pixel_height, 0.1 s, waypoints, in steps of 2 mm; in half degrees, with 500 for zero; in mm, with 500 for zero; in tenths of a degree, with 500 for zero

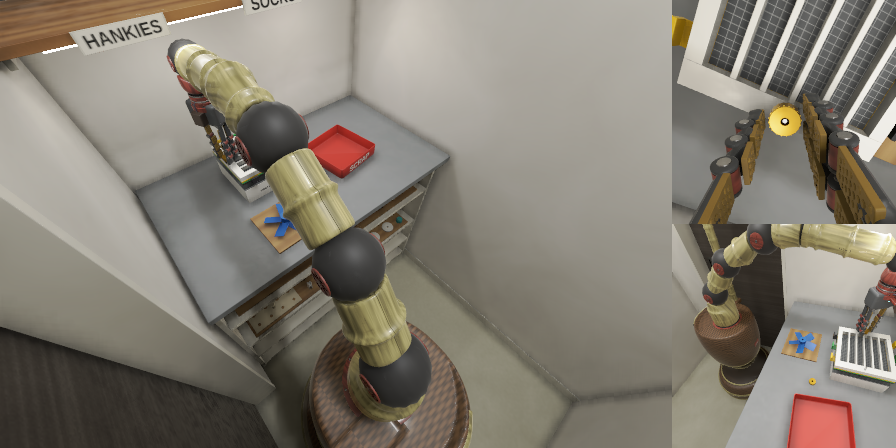R -347 569 698, 0 100 1, 93 1 -38, 34. Base. Camera 1512, 0 80 60, 100 0 0

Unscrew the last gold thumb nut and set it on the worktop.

R224153472499560501500 B499500500
